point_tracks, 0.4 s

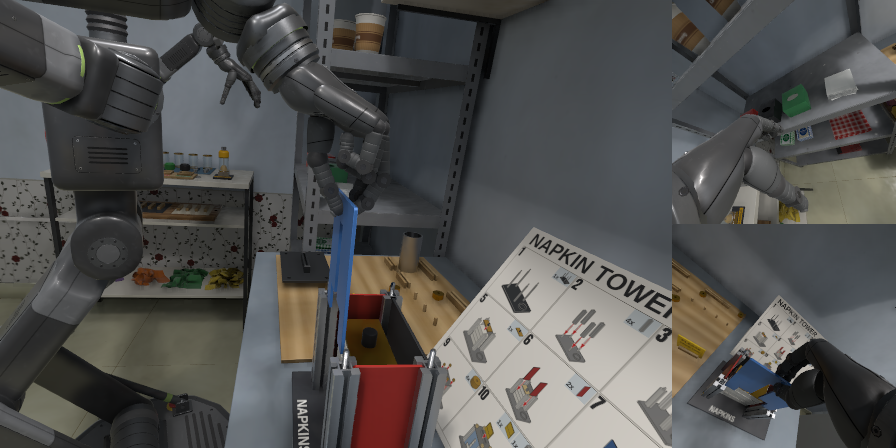R 10 -21 383, -2 97 23, 99 -1 13, 0, tips 16 39 124, 24 53 125, 6 53 125, -10 43 55, -22 42 51. L -324 -411 1210, -9 95 30, -88 6 -46, 96, tips 15 12 123, 21 -106 124, 4 -106 125, -13 -107 122, -28 -104 102. Base. Camera 399, 9 -95 -30
0: (347.7, 84.3, 0.355)
1: (335.5, 203.2, 0.382)
2: (353.9, 203.1, 0.384)
3: (0.016, 0.039, 0.124)
4: (0.024, 0.053, 0.125)
5: (0.006, 0.053, 0.125)
6: (-0.010, 0.043, 0.055)
7: (-0.022, 0.042, 0.051)
10: (239.8, 63.3, 1.174)
11: (221.8, 100.0, 1.183)
12: (256.3, 103.3, 1.237)
13: (0.015, 0.012, 0.123)
14: (0.021, -0.106, 0.124)
15: (0.004, -0.106, 0.125)
16: (-0.013, -0.107, 0.122)
17: (-0.028, -0.104, 0.102)
base: (0.000, 0.000, 0.000)

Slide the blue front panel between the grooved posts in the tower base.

0: (348.3, 94.4, 0.344)
1: (335.3, 214.5, 0.377)
2: (354.1, 214.3, 0.380)
3: (0.017, 0.048, 0.121)
4: (0.023, 0.048, 0.124)
5: (0.006, 0.049, 0.123)
6: (-0.011, 0.044, 0.055)
10: (239.8, 63.4, 1.174)
11: (221.7, 100.0, 1.183)
12: (256.2, 103.3, 1.237)
